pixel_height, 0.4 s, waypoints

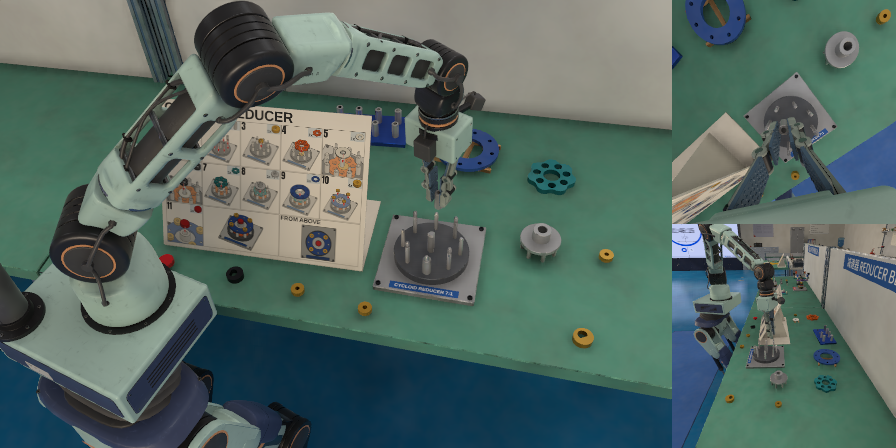R 117 869 861, 4 100 5, 78 0 -63, 15. Base. Camera 1024, -6 74 67, 100 8 0

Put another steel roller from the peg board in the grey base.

R449227140500501498485
